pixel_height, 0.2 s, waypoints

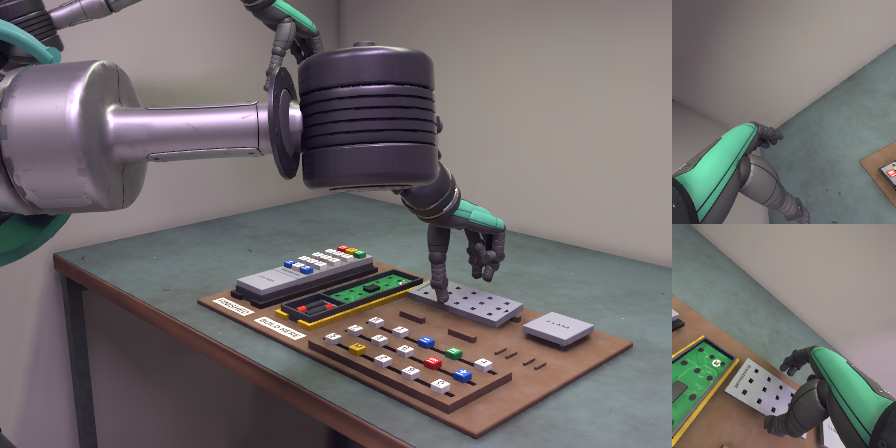R 163 333 933, 10 99 8, 73 -13 67, 67, tips 15 6 125, 24 87 126, 6 88 125, -10 40 66, -21 39 59. L -63 98 1234, 0 100 0, -71 0 -70, 96, tips 15 12 123, 21 -106 124, 4 -106 125, -13 -107 122, -28 -104 102. Base. Camera 378, 0 26 96, 100 1 0

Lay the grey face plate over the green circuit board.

R460289034500500500499t500500500i500500500m500500501r500500500l500500499 L297081280
